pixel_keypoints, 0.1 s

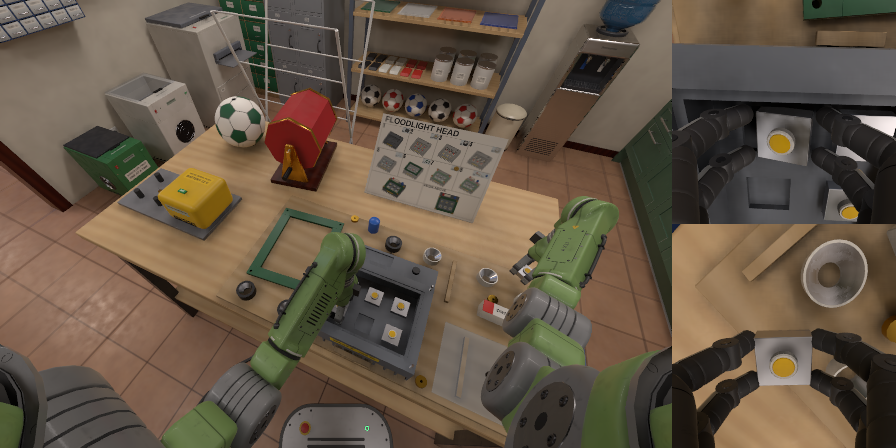R 559 139 799, 1 62 79, -87 39 -30, 38, tips 18 -27 146, 18 27 146, -18 27 146, -18 -27 146. L 10 219 742, -1 64 77, 41 -69 59, 47, tips 18 32 146, 18 -32 146, -18 -31 146, -18 31 146. Base. Head 0 52. Camera 789, 0 -62 -79

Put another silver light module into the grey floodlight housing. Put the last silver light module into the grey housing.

R713536500693565497684574503t500515495i499479493m499477492r499523492 L507578510508601503498635487t500501500i500500500m500500500r500500500 B500500500
